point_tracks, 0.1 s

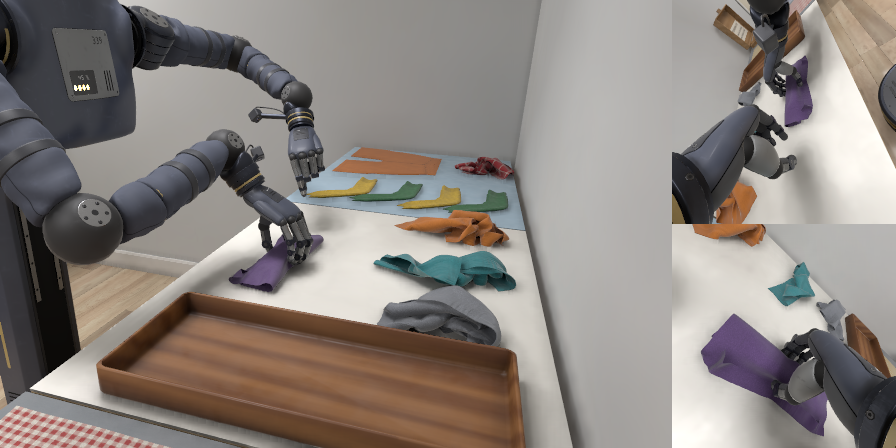R -101 54 952, -2 94 34, 96 11 -25, 43, tips 15 23 124, 21 83 126, 4 80 126, -13 77 121, -27 78 109. L -74 -80 1115, 13 95 29, -6 -28 96, 15, tips 15 -25 124, 15 -68 125, 7 -44 74, -10 -41 66, -21 -39 60. Base. Camera 401, 4 -94 -34
0: (281.4, 191.3, 0.911)
1: (267.2, 249.3, 0.960)
2: (298.0, 253.3, 0.944)
3: (0.015, 0.023, 0.124)
4: (0.021, 0.083, 0.126)
5: (0.004, 0.080, 0.126)
6: (-0.013, 0.077, 0.121)
7: (-0.027, 0.078, 0.109)
10: (293.9, 134.3, 1.080)
11: (302.3, 185.8, 1.132)
12: (302.4, 189.2, 1.098)
13: (0.015, -0.025, 0.124)
14: (0.015, -0.068, 0.125)
15: (0.007, -0.044, 0.074)
16: (-0.010, -0.041, 0.066)
17: (-0.021, -0.039, 0.060)
base: (0.000, 0.000, 0.000)

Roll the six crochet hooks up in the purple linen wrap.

0: (281.2, 191.8, 0.912)
1: (271.7, 250.4, 0.958)
2: (293.0, 253.2, 0.948)
3: (0.016, 0.032, 0.122)
4: (0.021, 0.079, 0.126)
5: (0.004, 0.073, 0.125)
6: (-0.013, 0.076, 0.121)
10: (294.3, 134.6, 1.080)
11: (302.7, 186.1, 1.132)
12: (302.7, 189.5, 1.098)
15: (0.006, -0.043, 0.074)
